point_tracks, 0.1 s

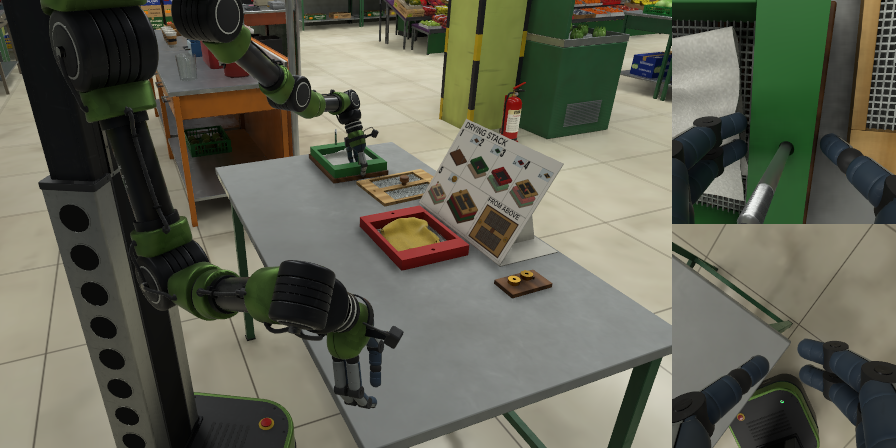R 50 249 807, 27 87 41, -46 49 -74, 22, tips 0 -20 146, 12 19 146, -12 19 147. L 82 -207 1914, 10 74 67, 36 60 -72, 57, tips 0 37 145, 12 -37 147, -12 -36 147. Base. Camera 746, -1 -89 -46
0: (347.7, 324.2, 0.757)
1: (373.8, 376.9, 0.823)
2: (362.3, 397.0, 0.791)
3: (0.000, -0.020, 0.146)
4: (0.012, 0.019, 0.146)
5: (-0.012, 0.019, 0.147)
10: (355.3, 137.4, 1.834)
11: (361.9, 171.2, 1.887)
12: (353.7, 160.0, 1.942)
13: (0.000, 0.037, 0.145)
14: (0.012, -0.037, 0.147)
15: (-0.012, -0.036, 0.147)
base: (0.000, 0.000, 0.000)

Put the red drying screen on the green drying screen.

0: (347.8, 324.3, 0.757)
1: (373.8, 376.8, 0.823)
2: (362.3, 397.1, 0.791)
4: (0.012, 0.019, 0.147)
5: (-0.012, 0.020, 0.146)
10: (355.2, 135.3, 1.831)
11: (361.9, 169.2, 1.883)
12: (353.6, 158.0, 1.939)
13: (0.000, 0.038, 0.145)
